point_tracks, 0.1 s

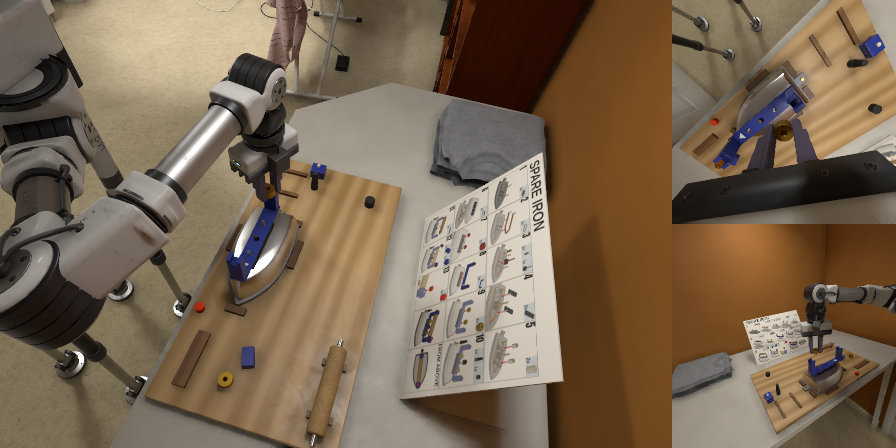R -124 -63 740, -7 60 80, 68 -56 48, 23. Base. Camera 752, 7 -59 -80
0: (262.6, 138.6, 0.644)
1: (258.5, 194.8, 0.730)
2: (276.4, 182.5, 0.750)
base: (0.000, 0.000, 0.000)

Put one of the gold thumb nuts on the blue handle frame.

0: (256.8, 159.7, 0.665)
1: (256.0, 211.2, 0.752)
2: (267.1, 200.0, 0.770)
